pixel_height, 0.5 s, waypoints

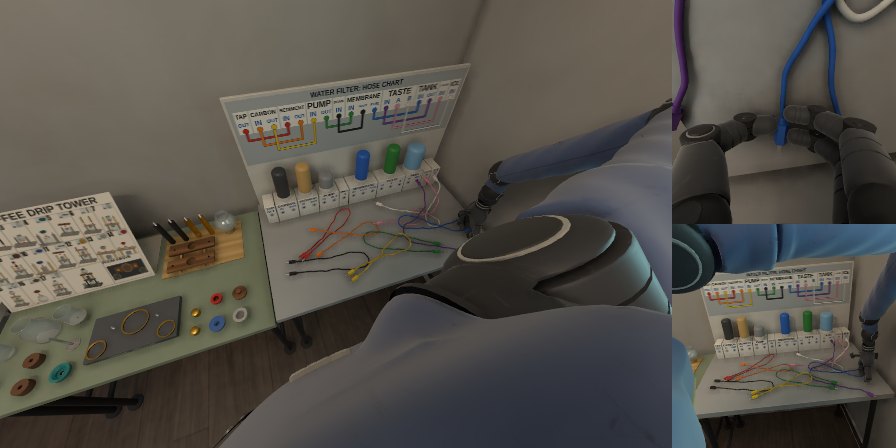R 618 902 665, 3 100 1, -5 -1 100, 8, tips 0 -19 158, 15 9 160, -15 15 160. Base. Head -34 52. Camera 904, 0 79 62, 100 0 0

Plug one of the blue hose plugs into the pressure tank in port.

R471219074496480500492t500509496i500493497m500493497 B500500500
